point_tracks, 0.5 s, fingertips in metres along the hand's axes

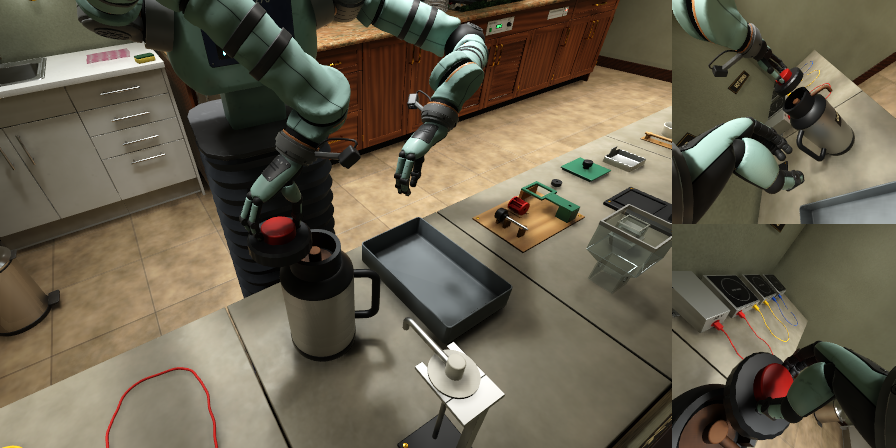R -92 5 579, 4 78 63, -87 33 -36, 44, tips 18 11 105, 17 69 105, 3 66 105. L 135 -73 687, -4 84 54, 61 -41 68, 25, tips 13 -20 105, 17 -58 106, 3 -58 105. Base. Camera 1453, -5 -78 -63
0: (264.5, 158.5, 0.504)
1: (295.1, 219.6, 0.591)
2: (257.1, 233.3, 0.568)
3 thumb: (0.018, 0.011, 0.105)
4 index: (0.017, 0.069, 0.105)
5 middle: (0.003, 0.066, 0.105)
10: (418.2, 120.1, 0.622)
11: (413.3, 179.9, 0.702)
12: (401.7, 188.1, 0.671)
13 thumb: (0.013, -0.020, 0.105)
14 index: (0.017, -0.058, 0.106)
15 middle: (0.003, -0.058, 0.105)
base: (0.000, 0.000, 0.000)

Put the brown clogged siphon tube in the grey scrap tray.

0: (262.6, 159.5, 0.503)
1: (289.6, 221.9, 0.587)
2: (260.0, 232.7, 0.569)
3 thumb: (0.020, 0.056, 0.087)
4 index: (0.017, 0.040, 0.097)
5 middle: (0.004, 0.051, 0.101)
10: (417.2, 120.5, 0.620)
11: (412.5, 180.4, 0.700)
12: (400.7, 188.7, 0.669)
13 thumb: (0.013, -0.020, 0.104)
14 index: (0.017, -0.059, 0.105)
15 middle: (0.003, -0.059, 0.105)
base: (0.000, -0.024, -0.264)
